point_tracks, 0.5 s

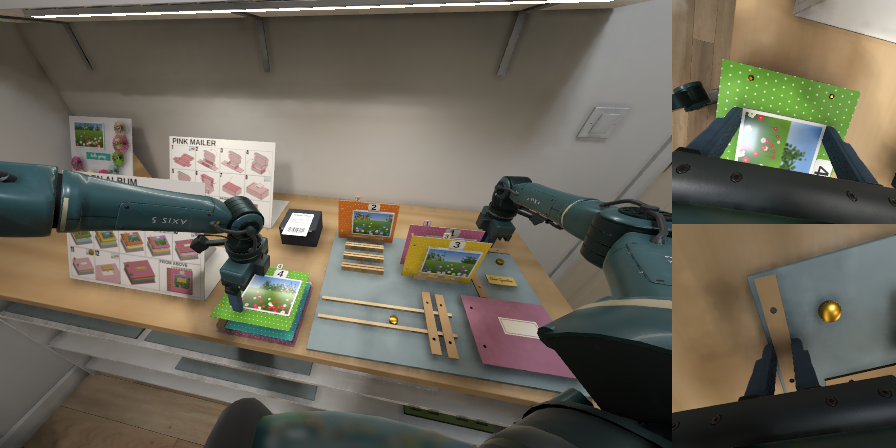R 468 73 713, 1 80 60, -17 59 -79, 19. L -202 148 524, -18 76 63, 19 -60 78, 94. Base. Camera 511, 0 -80 -61
0: (498.1, 214.9, 0.641)
1: (479.9, 241.8, 0.728)
2: (484.1, 250.0, 0.698)
10: (244.7, 251.2, 0.449)
11: (259.6, 267.8, 0.568)
12: (235.6, 308.0, 0.479)
base: (0.000, 0.000, 0.000)

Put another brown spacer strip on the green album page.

0: (498.2, 214.9, 0.641)
1: (481.0, 243.7, 0.721)
2: (483.1, 247.9, 0.705)
10: (246.0, 255.6, 0.456)
11: (259.6, 272.5, 0.572)
12: (238.2, 309.1, 0.491)
